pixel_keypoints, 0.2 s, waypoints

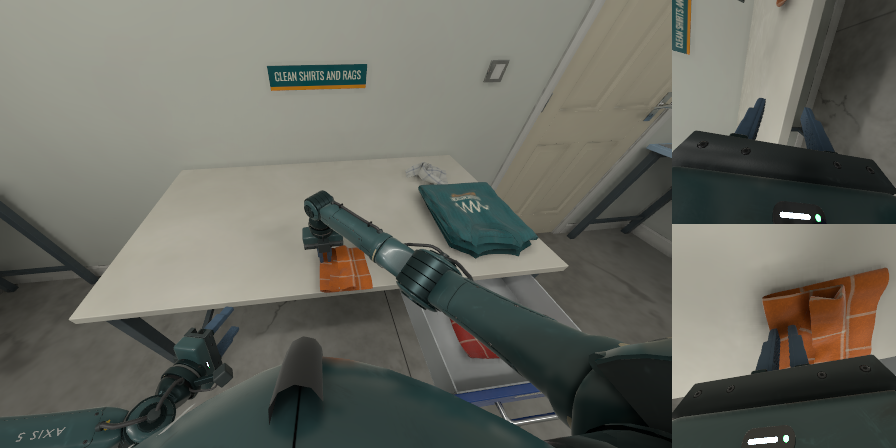R -33 106 702, 4 73 68, 99 -11 6, 13. L -253 233 534, 17 -36 92, 6 93 36, 51. Base. Head -7 43. Camera 1381, 0 -73 -68

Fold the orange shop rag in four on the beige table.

R486508501484550501495548501 L357716500398661501390627501 B501500500 E500500
